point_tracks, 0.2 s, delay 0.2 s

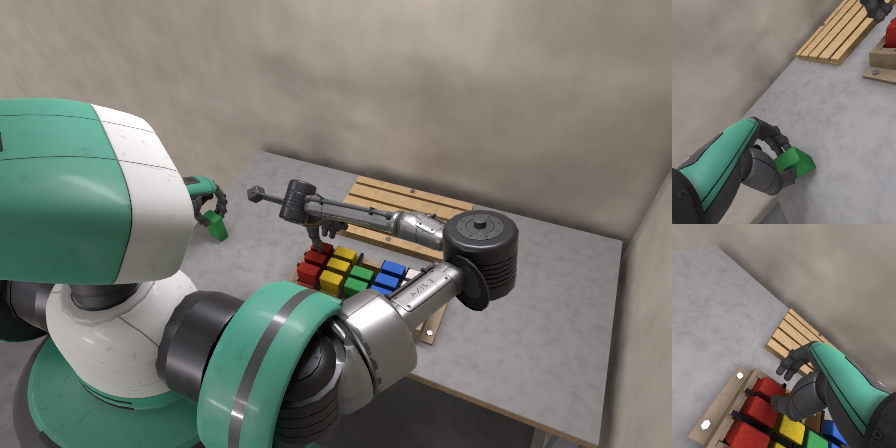R -25 32 1047, 6 72 69, 41 -65 64, 28, tips 14 24 124, 24 68 126, 6 68 126, -10 43 56, -22 42 51. L -293 -17 1161, 9 68 73, -66 59 -47, 23, tips 15 -27 125, 24 -65 125, 6 -65 125, -10 -41 66, -21 -39 59. Base. Camera 882, -8 -68 -73
0: (318.6, 195.1, 0.964)
1: (318.3, 245.4, 1.032)
2: (327.9, 230.3, 1.063)
3: (0.014, 0.024, 0.124)
4: (0.024, 0.068, 0.126)
5: (0.006, 0.068, 0.126)
6: (-0.010, 0.043, 0.056)
7: (-0.022, 0.042, 0.051)
10: (196.4, 177.9, 1.074)
11: (204.1, 221.1, 1.151)
12: (218.3, 210.5, 1.171)
13: (0.015, -0.027, 0.125)
14: (0.024, -0.065, 0.125)
15: (0.006, -0.065, 0.125)
16: (-0.010, -0.041, 0.066)
17: (-0.021, -0.039, 0.059)
base: (0.000, 0.000, 0.000)

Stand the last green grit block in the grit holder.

0: (345.7, 178.3, 0.900)
1: (340.0, 239.9, 0.955)
2: (357.2, 210.9, 1.012)
3: (0.015, 0.005, 0.124)
4: (0.024, 0.089, 0.126)
5: (0.006, 0.089, 0.126)
6: (-0.010, 0.040, 0.065)
7: (-0.021, 0.039, 0.056)
10: (196.3, 173.0, 1.059)
11: (207.0, 214.9, 1.140)
12: (215.6, 208.5, 1.152)
13: (0.016, -0.041, 0.121)
14: (0.023, -0.060, 0.124)
15: (0.006, -0.060, 0.123)
16: (-0.010, -0.041, 0.062)
17: (-0.020, -0.040, 0.056)
